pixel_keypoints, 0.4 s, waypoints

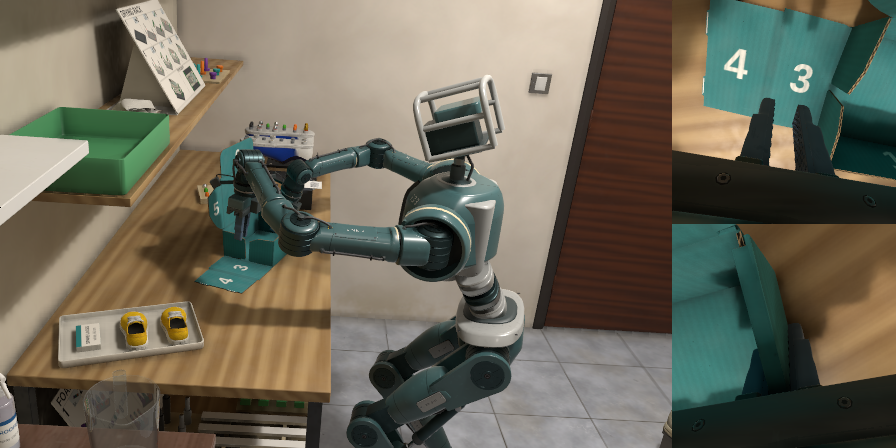R -193 8 2063, -40 79 46, 36 -33 87, 10. L -257 26 1758, -17 90 41, 33 -34 88, 18. Base. Camera 1630, 7 -92 -38

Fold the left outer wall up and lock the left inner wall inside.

R452461501437508503440504499 L394483462392542461386549465
